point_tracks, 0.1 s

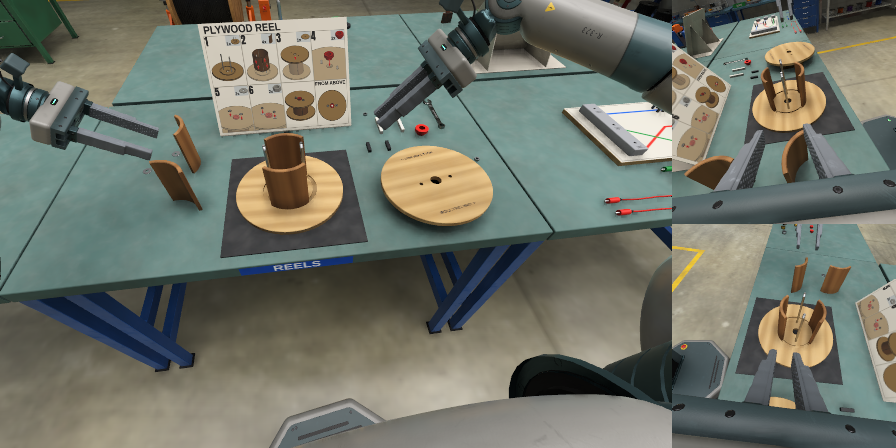R 95 -214 603, -69 51 51, -11 -78 62, 24. L -397 -174 639, 82 22 52, 14 81 -57, 60. Base. Camera 1448, 0 -61 -79
0: (434.1, 70.2, 0.542)
1: (384.8, 122.4, 0.590)
2: (380.3, 110.2, 0.617)
10: (75.4, 118.0, 0.576)
11: (143.3, 153.9, 0.616)
12: (151.4, 129.1, 0.661)
base: (0.000, 0.000, 0.000)

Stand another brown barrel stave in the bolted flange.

0: (434.3, 70.3, 0.542)
1: (384.9, 122.4, 0.590)
2: (380.4, 110.3, 0.617)
10: (81.5, 109.8, 0.592)
11: (139.9, 156.5, 0.638)
12: (152.7, 133.0, 0.686)
